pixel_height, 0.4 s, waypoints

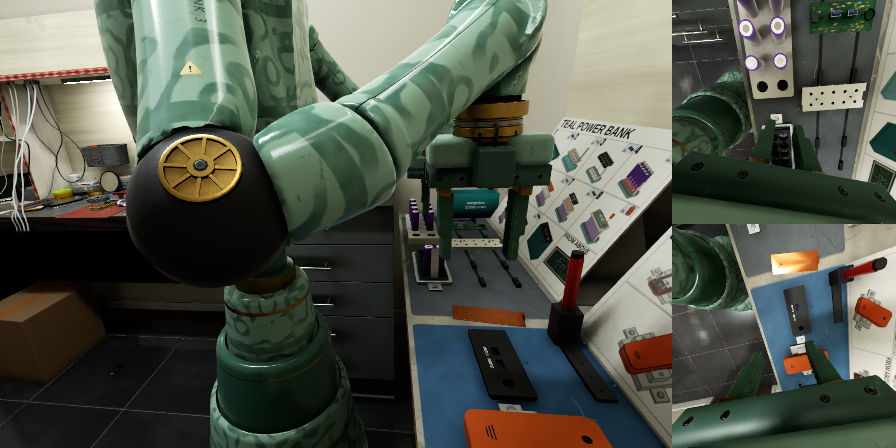R 147 162 357, 0 100 0, 99 0 -14, 57. L 204 243 743, 1 100 0, 90 0 -43, 25. Base. Camera 338, -2 33 94, 100 6 0

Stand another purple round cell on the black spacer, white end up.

R476246176500500500500 L430201091499467500500 B500500500
